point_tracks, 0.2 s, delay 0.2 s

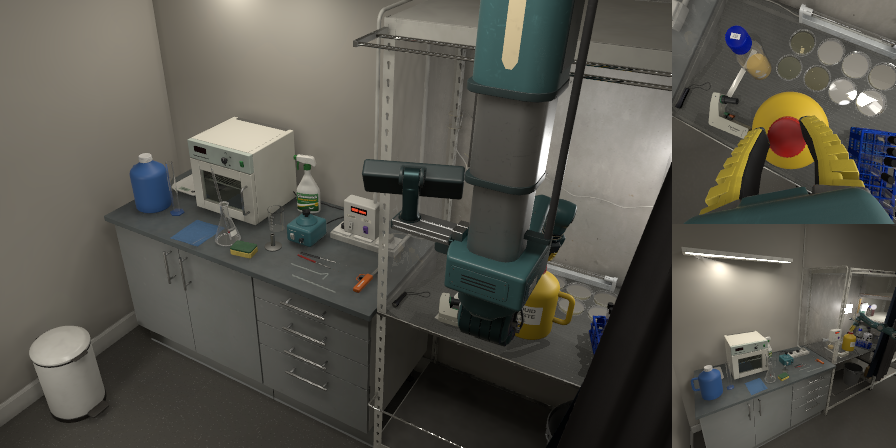R 640 108 1942, -4 60 80, 99 -9 11, 43. Base. Camera 1369, -1 -86 -51
0: (548.8, 234.7, 1.846)
1: (527.2, 257.8, 1.938)
2: (546.2, 256.0, 1.945)
base: (0.000, 0.000, 0.000)

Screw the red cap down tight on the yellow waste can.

0: (547.6, 240.0, 1.855)
1: (526.2, 263.0, 1.946)
2: (544.8, 261.6, 1.953)
